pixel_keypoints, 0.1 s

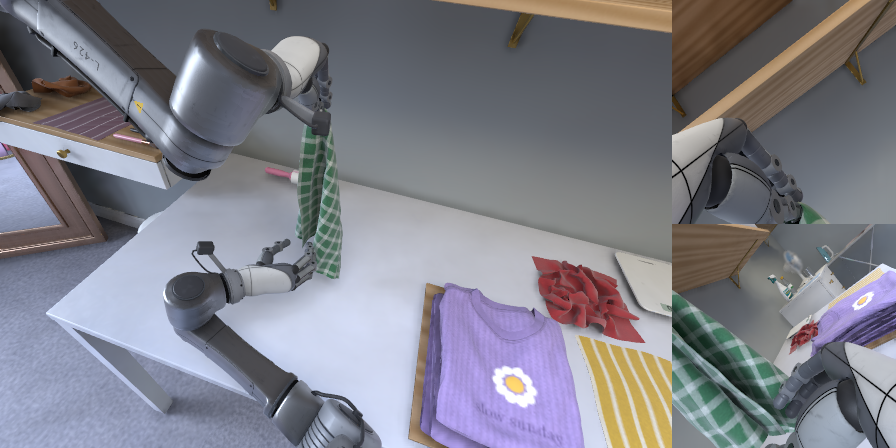R -87 50 662, 29 -48 83, 94 27 -18, 35, tips 14 25 134, 25 76 135, 6 76 136, -11 77 131. L -26 -197 488, 15 14 98, -29 95 -9, 0, tips 17 -42 135, 26 -54 136, 8 -55 136, -11 -52 131. Base. Camera 673, 8 -72 -69

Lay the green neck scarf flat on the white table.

R438576523453522519472531521t500500500i500500500m500500500 L464240501481326501485309501t506456476i493525487m497515492
